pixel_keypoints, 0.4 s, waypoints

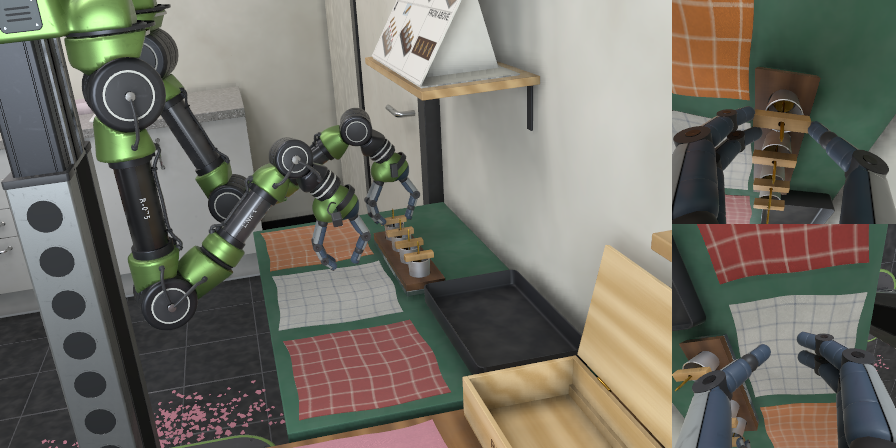R 14 68 1392, 13 92 38, -98 17 -7, 29, tips 0 -24 146, 12 22 147, -12 22 147. L 139 -20 1666, 11 96 27, 97 -16 18, 54, tips 0 35 145, 12 -40 147, -12 -31 146. Base. Camera 695, -10 -92 -37

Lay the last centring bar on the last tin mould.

R498466500517546500495553500t500499500i500500500m500500500 L552414500570483500544490500t500501500i500499500m500500500 B499500500
